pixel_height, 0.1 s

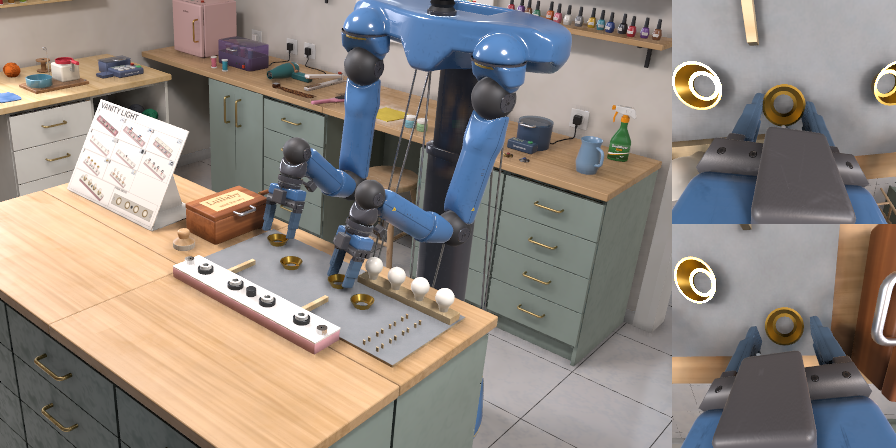R -117 952 1973, -19 94 -28, -83 0 56, 71. L 53 970 1751, -28 94 -20, -55 1 83, 56. Base. Camera 999, 2 43 90, 100 -4 0

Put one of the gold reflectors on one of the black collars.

R278229046 L338274036500500500495 B500500500
